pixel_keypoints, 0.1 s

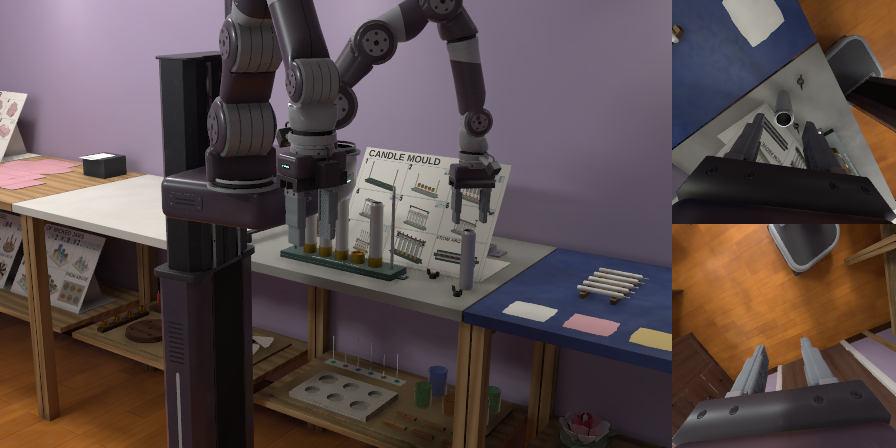R -36 14 1222, -1 96 27, 76 -16 63, 47. L 307 -15 1887, -2 97 26, -98 3 -18, 54. Base. Camera 649, 1 -97 -26

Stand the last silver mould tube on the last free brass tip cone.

R476394500 L635414500616491500647490500
